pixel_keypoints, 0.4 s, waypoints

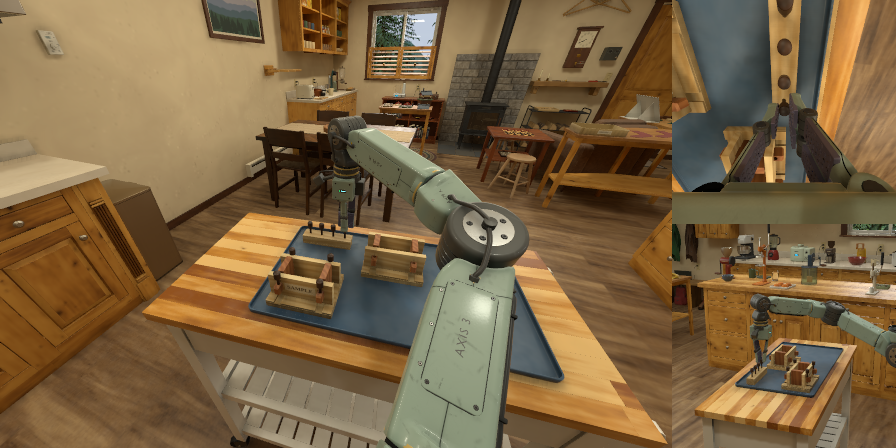R 26 -1 690, 0 84 55, 24 -53 81, 13. Base. Camera 1370, 0 -84 -55

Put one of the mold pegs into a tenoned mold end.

R511415454509482463511476455
